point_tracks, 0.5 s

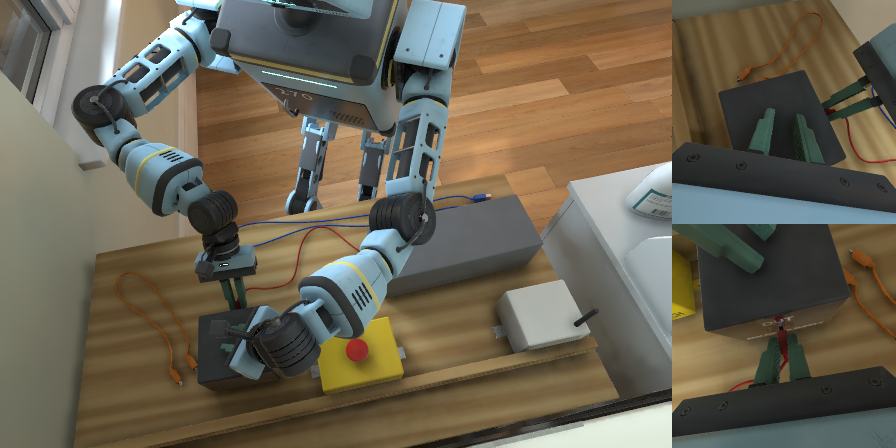R -206 166 867, 13 91 40, -99 15 -2, 12. L -193 216 774, -61 18 77, 37 -79 48, 25. Base. Camera 869, -6 -51 -86
0: (223.3, 251.9, 0.819)
1: (244.4, 301.0, 0.868)
2: (229.4, 303.3, 0.867)
10: (261.9, 340.9, 0.681)
11: (237.6, 327.6, 0.785)
12: (225.8, 349.9, 0.763)
base: (0.000, 0.000, 0.000)

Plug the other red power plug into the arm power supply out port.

0: (222.8, 259.1, 0.811)
1: (241.5, 308.8, 0.859)
2: (231.9, 310.4, 0.859)
10: (262.5, 343.6, 0.698)
11: (240.3, 330.8, 0.804)
12: (228.8, 352.9, 0.782)
